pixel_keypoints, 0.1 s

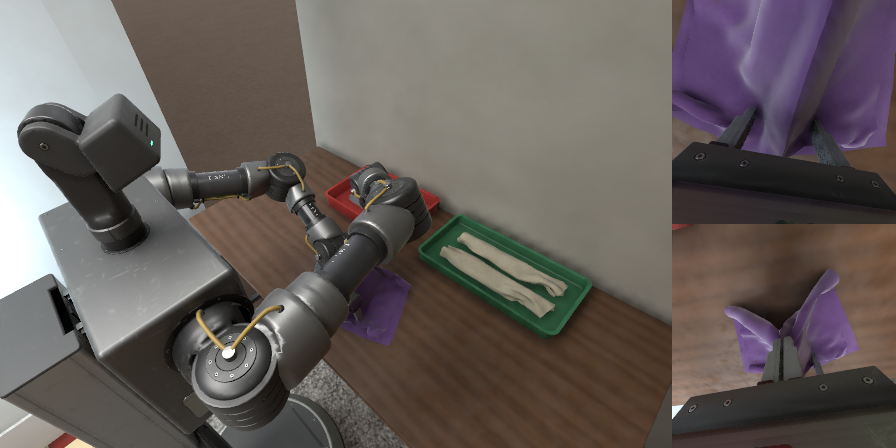R 110 107 1063, 2 77 64, 71 44 -55, 2. L 37 254 1068, 22 62 75, 70 43 -56, 75. Base. Camera 1755, -9 -72 -68

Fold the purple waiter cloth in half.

R538507500534550498537554502 L503596499522637501501613496 B500500500
